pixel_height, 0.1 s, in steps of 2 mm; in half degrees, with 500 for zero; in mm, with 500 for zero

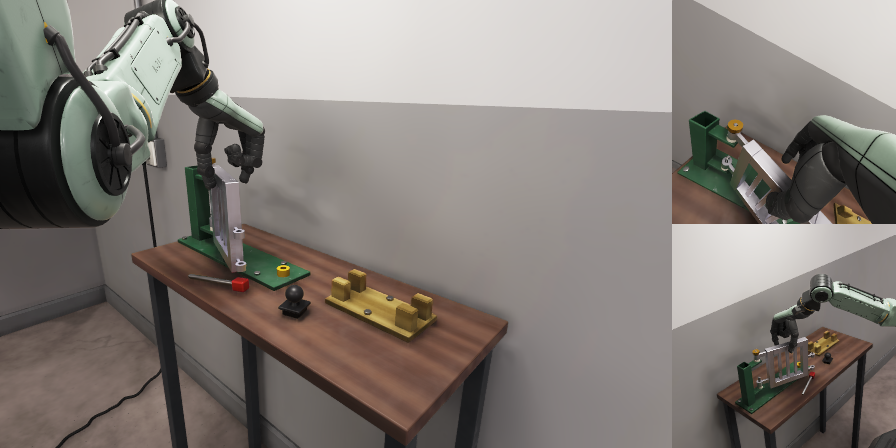R -195 151 724, -13 98 12, 70 0 72, 32, tips 19 21 149, 20 91 150, 8 53 90, -13 48 79. Camera 1043, 0 31 95, 100 -2 0

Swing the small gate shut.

R236175446501491500501t500500500i500500500m500500500r500500500
